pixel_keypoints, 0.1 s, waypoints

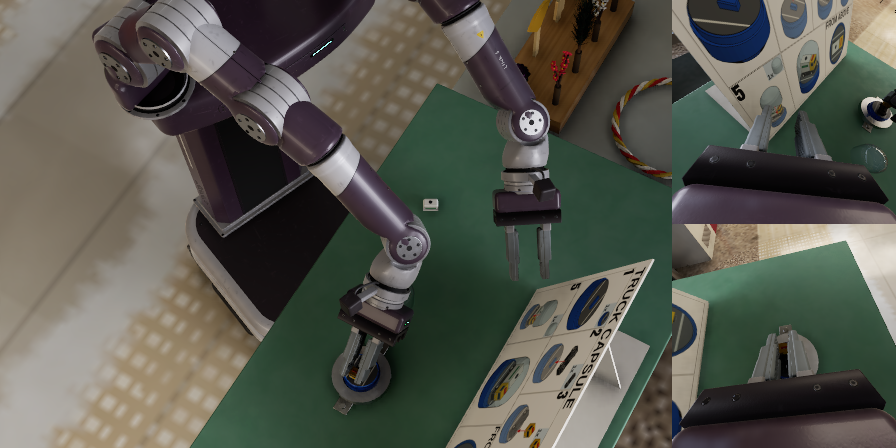R 29 220 1651, -32 89 32, -85 -42 32, 16. L 289 70 1641, 7 99 15, -100 6 6, 34. Camera 1614, -8 -47 -88

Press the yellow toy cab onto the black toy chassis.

R543615501523722503512713500 L688451500673570500710568500
